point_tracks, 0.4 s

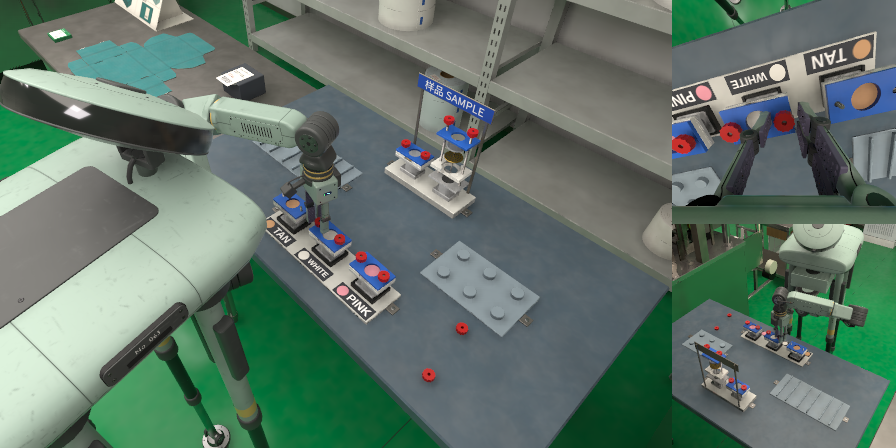R -37 -9 1106, 0 68 73, -46 -65 61, 34. Base. Camera 899, 0 -68 -73
0: (317.8, 180.8, 1.018)
1: (324.2, 226.5, 1.090)
2: (314.2, 211.7, 1.122)
base: (0.000, 0.000, 0.000)

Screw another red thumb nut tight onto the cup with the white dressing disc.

0: (317.4, 180.7, 1.018)
1: (330.2, 220.6, 1.102)
2: (307.8, 217.4, 1.110)
